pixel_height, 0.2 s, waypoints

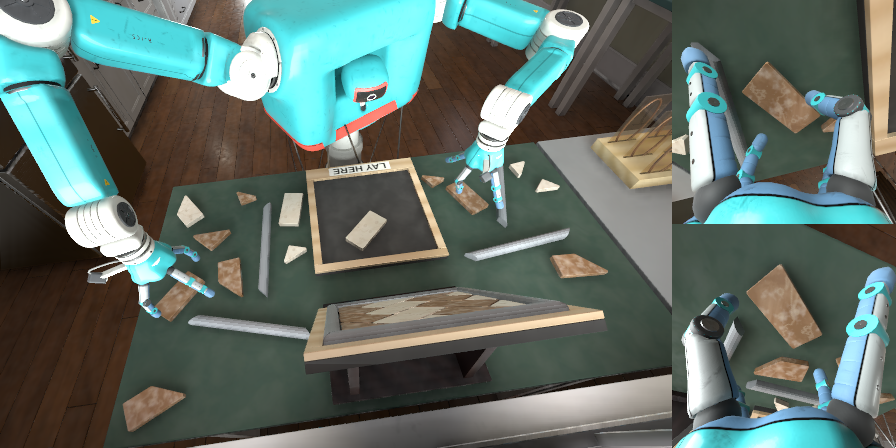R -366 571 274, 7 100 -3, 33 0 94, 118, tips 0 -66 123, 93 0 111, 0 65 123, -92 0 112. L 315 572 532, 0 100 0, -89 0 -46, 63, tips 0 39 123, 90 0 114, 0 -38 123, -92 0 112. Base. Camera 629, -4 81 59, 100 5 0

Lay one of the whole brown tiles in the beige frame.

R169285058500505500501t500500500i502500498m500500500r496500496 L471183056500500500501t500499499i504500496m500499500r496500496 B500500500
